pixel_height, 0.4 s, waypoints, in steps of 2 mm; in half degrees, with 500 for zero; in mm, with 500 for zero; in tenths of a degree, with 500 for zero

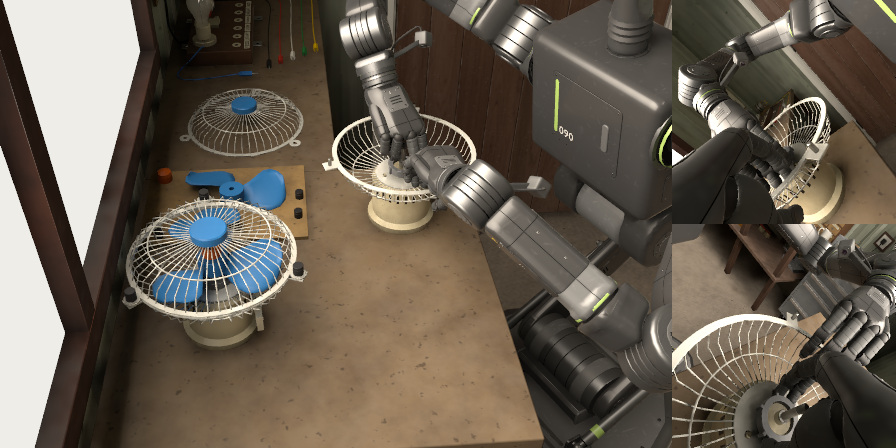R 106 765 1076, 1 100 0, 47 0 -88, 42, tips 15 18 125, 24 75 125, 6 75 125, -10 43 56, -22 42 51. L 149 754 977, -15 90 41, 14 43 -89, 25, tips 15 -27 125, 21 -67 125, 4 -67 125, -12 -68 121, -27 -69 109. Base. Camera 1698, -1 64 77, 100 1 0

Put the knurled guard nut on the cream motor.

R402162466499577500485t501517497i500492499m499490497r500499500l500500500 L434192472500500500501t500500500i500500500m500500500r499500500l500500500 B500500500
